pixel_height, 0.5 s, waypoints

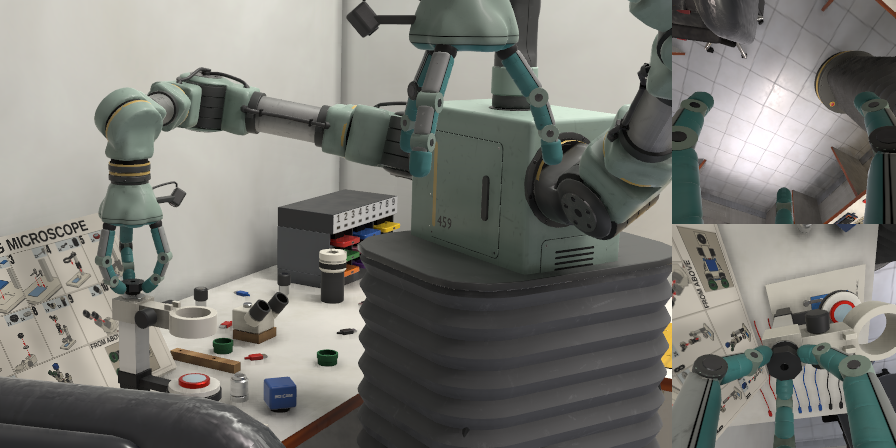R -293 414 1515, 0 100 0, 33 0 -94, 28, tips 0 -22 147, 20 12 147, -18 11 146. L 114 132 952, 1 100 0, -50 0 87, 142, tips 0 82 147, 71 -41 147, -71 -41 147. Base. Camera 638, 0 21 98, 100 -2 0

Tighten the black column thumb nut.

R131280225500565500485t500517492i481485489m518486488 L459149506500500500500 B500500500
